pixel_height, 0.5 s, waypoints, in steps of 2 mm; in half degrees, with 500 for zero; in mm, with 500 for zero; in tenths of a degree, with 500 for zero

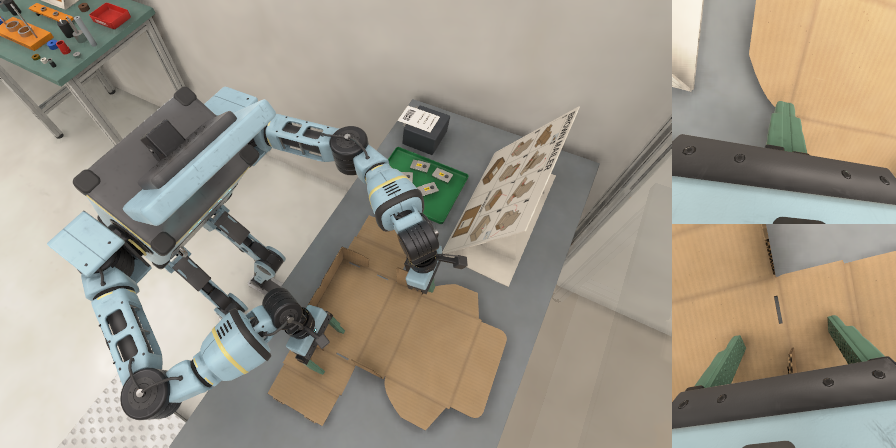R -90 1026 252, 42 88 -21, -46 0 -89, 100. L 169 984 394, 23 97 -12, -47 0 -88, 0. Base. Camera 1864, -6 86 51, 100 7 0

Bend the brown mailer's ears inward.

R329350411503500501501 L421281445500500500501 B499500500
